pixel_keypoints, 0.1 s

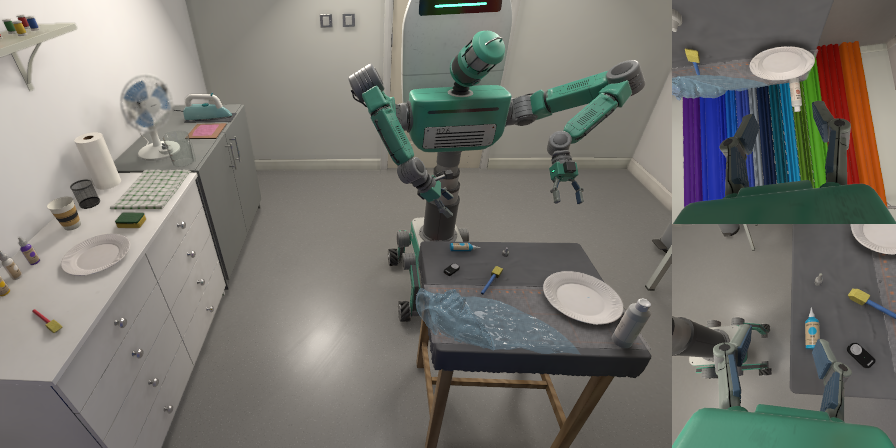R 412 -66 1469, 72 53 45, -18 77 -61, 74. L 797 -81 1385, -2 95 -31, 100 3 2, 67. Base. Camera 1009, -4 -80 -60

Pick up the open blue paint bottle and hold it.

R599446493615466497615491500 L720418493735468505715467498 B500500500
